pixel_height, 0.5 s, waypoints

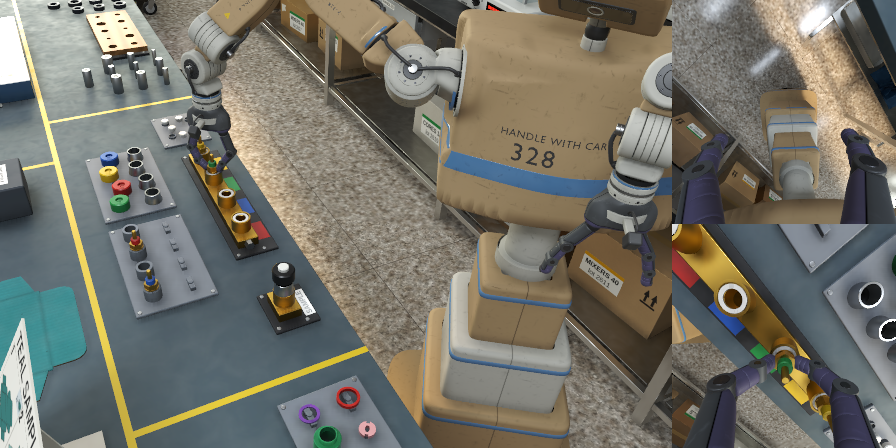R -241 764 1146, -1 100 0, -97 -1 25, 16, tips 0 -16 146, 0 17 146. L 420 635 693, 0 100 0, -99 0 15, 126, tips 0 75 146, 0 -74 147. Base. Camera 828, 2 63 78, 100 -4 0

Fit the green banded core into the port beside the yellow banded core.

R212164063500494500507t500496500i500505500 L596271192500500500500 B500500500
